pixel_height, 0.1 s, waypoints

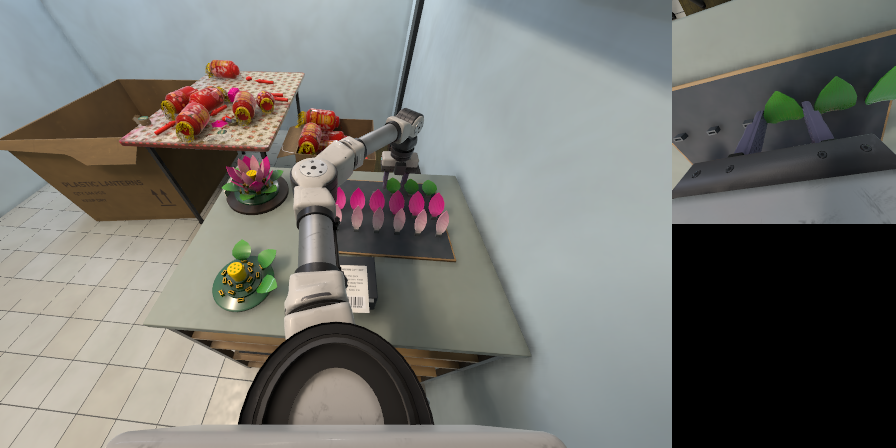R 204 523 618, 1 100 0, 100 -1 -8, 50. Base. Head 0 50. Camera 568, 0 77 64, 100 0 0

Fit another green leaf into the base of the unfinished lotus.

R394174095500500499495 B500500500 E499499
